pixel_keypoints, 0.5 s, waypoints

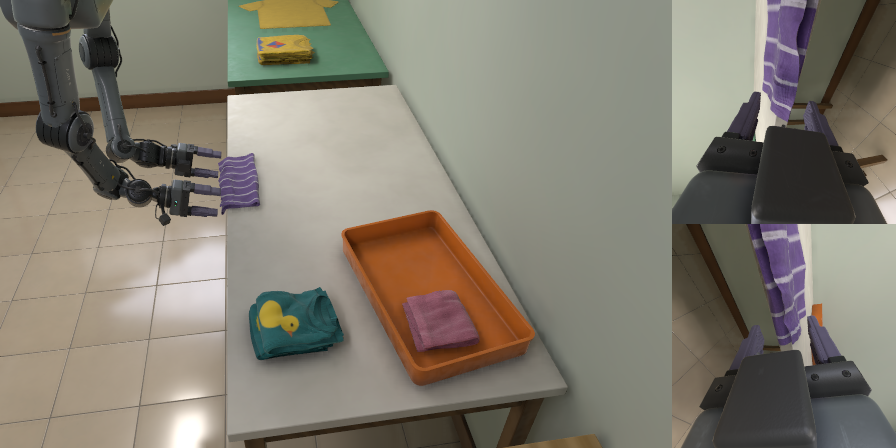R -351 -63 1553, 95 11 28, 26 -78 -58, 64. L -383 -190 1709, 95 11 28, -26 77 58, 64. Base. Camera 933, 0 -78 -63

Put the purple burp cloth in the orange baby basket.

R345455499 L350398499387422499391390499
